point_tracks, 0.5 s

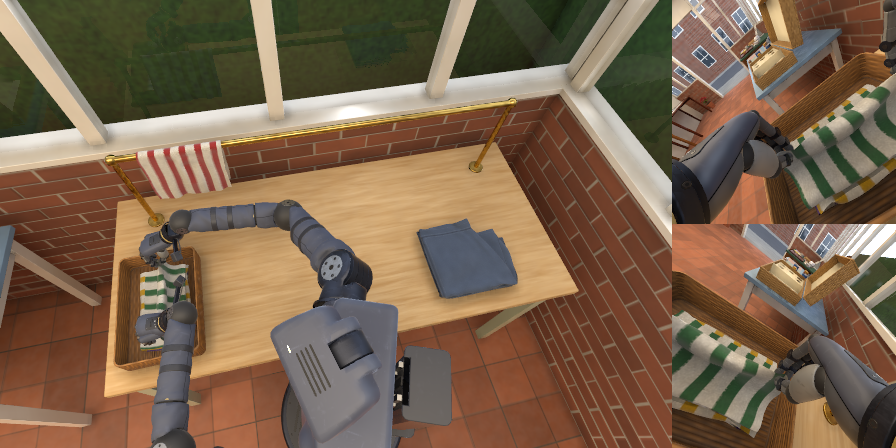R -579 126 1232, -16 57 81, -96 8 -25, 0, tips 16 40 123, 22 53 125, 4 54 124, -12 60 121, -27 51 109. L -534 310 1131, -18 44 88, 98 -1 21, 0, tips 15 -40 123, 21 -53 126, 4 -55 124, -13 -56 121, -27 -50 109. Base. Camera 1273, 3 -50 -87
0: (148.6, 242.2, 1.135)
1: (160.6, 261.4, 1.234)
2: (154.0, 262.0, 1.229)
3: (0.016, 0.040, 0.123)
4: (0.022, 0.053, 0.125)
5: (0.004, 0.054, 0.124)
6: (-0.012, 0.060, 0.121)
7: (-0.027, 0.051, 0.109)
10: (145.9, 317.5, 1.025)
11: (159.9, 326.3, 1.133)
12: (152.7, 326.8, 1.129)
13: (0.015, -0.040, 0.123)
14: (0.021, -0.053, 0.126)
15: (0.004, -0.055, 0.124)
16: (-0.013, -0.056, 0.121)
17: (-0.027, -0.050, 0.109)
base: (0.000, 0.000, 0.000)

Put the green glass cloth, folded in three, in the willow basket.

0: (142.2, 249.6, 1.160)
1: (155.9, 267.2, 1.261)
2: (149.5, 268.0, 1.257)
3: (0.016, 0.049, 0.120)
4: (0.021, 0.045, 0.122)
5: (0.004, 0.053, 0.123)
6: (-0.013, 0.059, 0.121)
7: (-0.027, 0.052, 0.109)
10: (139.3, 322.5, 1.051)
11: (155.1, 330.8, 1.159)
12: (148.0, 331.4, 1.155)
13: (0.017, -0.052, 0.119)
14: (0.020, -0.043, 0.122)
15: (0.004, -0.053, 0.124)
base: (0.000, 0.000, 0.001)
